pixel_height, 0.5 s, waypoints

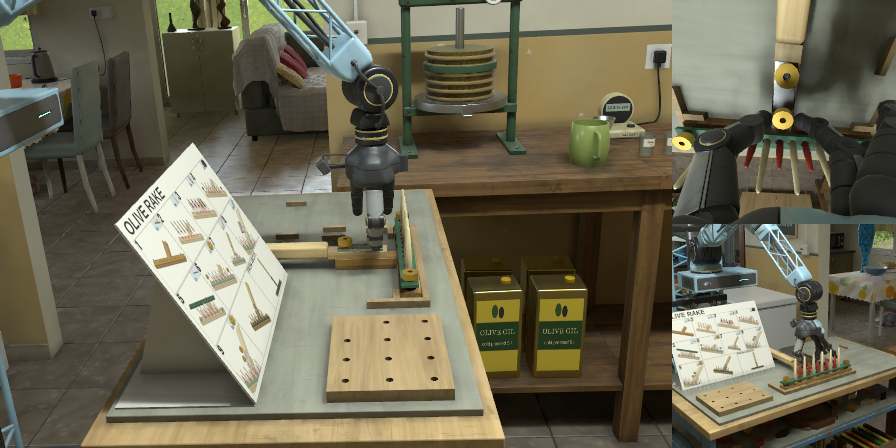R 50 487 1276, 0 100 0, 1 0 100, 26, tips 0 -27 176, 30 119 162, 0 23 178, -30 119 162. Base. Camera 565, -2 34 94, 100 5 0

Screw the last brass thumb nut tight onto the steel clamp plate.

R374232078500416500493t500503499i500505497m500498499r500506494 B500500500
